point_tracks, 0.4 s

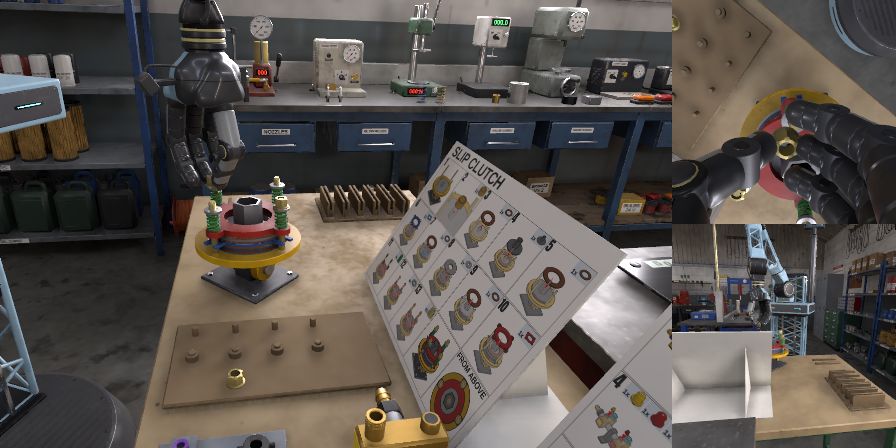R -190 -81 730, -4 91 41, -70 -31 64, 14, tips 0 -18 175, 30 10 176, 0 19 179, -30 12 176. Base. Camera 1308, 4 -91 -41
0: (206.2, 90.2, 0.681)
1: (217.8, 173.0, 0.719)
2: (206.0, 167.6, 0.740)
3: (0.000, -0.018, 0.175)
4: (0.030, 0.010, 0.176)
5: (0.000, 0.019, 0.179)
6: (-0.030, 0.012, 0.176)
base: (0.000, 0.000, 0.000)

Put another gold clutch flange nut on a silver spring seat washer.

0: (205.8, 91.8, 0.687)
1: (214.9, 172.5, 0.731)
2: (207.2, 169.5, 0.742)
3: (0.000, -0.008, 0.172)
4: (0.030, 0.008, 0.175)
5: (0.000, 0.006, 0.174)
6: (-0.030, 0.010, 0.175)
